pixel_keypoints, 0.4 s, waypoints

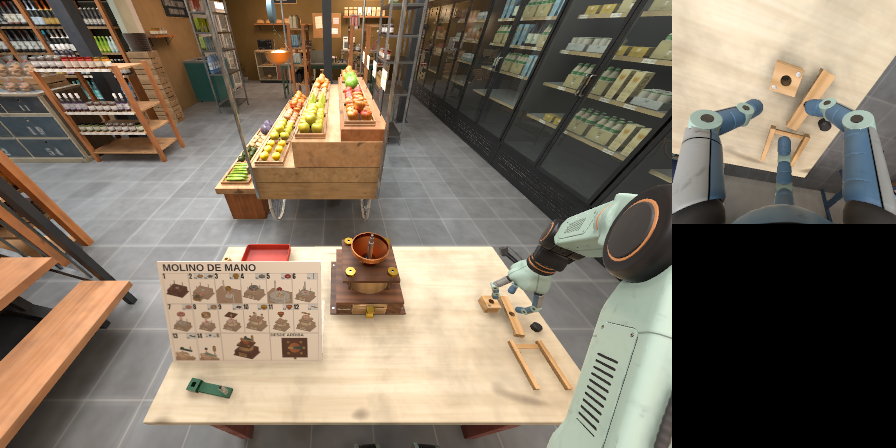R 522 223 675, 0 75 66, 98 15 -16, 55, tips 0 -36 147, 30 18 147, -30 18 147. Base. Head 0 41. Camera 717, 0 -75 -66

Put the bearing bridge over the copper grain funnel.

R709593526671622521700628524t500500500i500500500m500500500 B500500500
